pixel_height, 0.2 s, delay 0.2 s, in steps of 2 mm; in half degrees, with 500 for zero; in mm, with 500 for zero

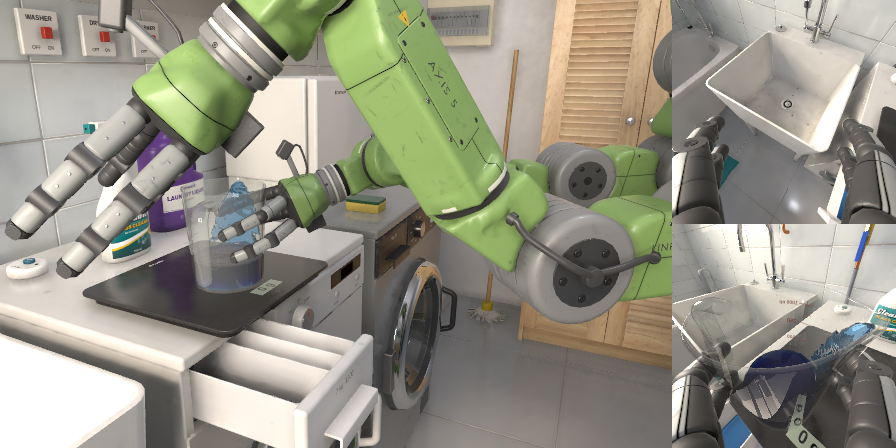R -155 230 731, -90 38 -23, -25 1 97, 112, tips 19 -67 148, 18 61 149, -18 56 147, -18 -62 147. L -182 103 381, -70 71 -4, -6 0 100, 126, tips 18 74 147, 18 -74 147, -18 -74 147, -18 74 147. Camera 1211, 0 29 96, 100 0 0

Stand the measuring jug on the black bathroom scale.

R216223485501522500485t500521504i499474503m499453495r499547498 L096208554
